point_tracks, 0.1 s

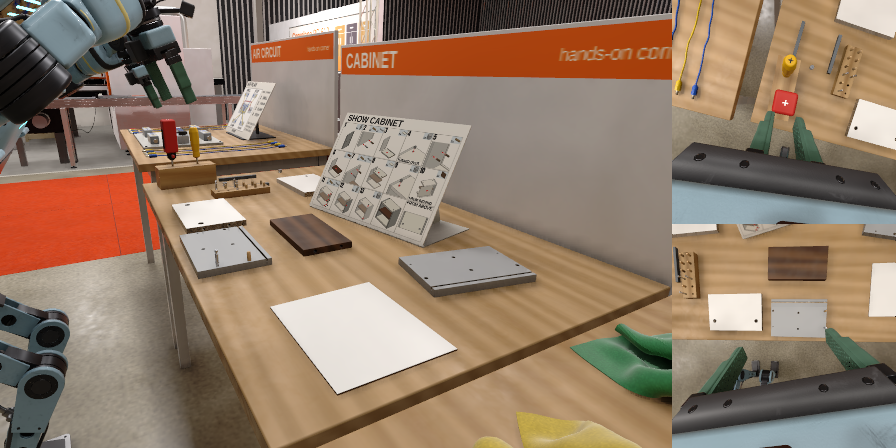R -313 -253 848, 25 82 52, 66 25 -71, 110. L -581 -389 1399, 28 82 49, 53 29 -80, 27. Base. Camera 1139, 1 -94 -33
0: (146.1, 29.8, 0.785)
1: (163.0, 92.6, 0.894)
2: (189.1, 95.3, 0.802)
10: (136.6, 65.6, 1.340)
11: (156.9, 103.3, 1.380)
12: (154.0, 102.3, 1.417)
base: (0.000, 0.000, 0.000)

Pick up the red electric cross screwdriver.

0: (146.1, 29.7, 0.785)
1: (163.0, 92.5, 0.894)
2: (189.1, 95.2, 0.802)
10: (137.9, 72.8, 1.347)
11: (159.4, 110.5, 1.371)
12: (154.0, 108.4, 1.440)
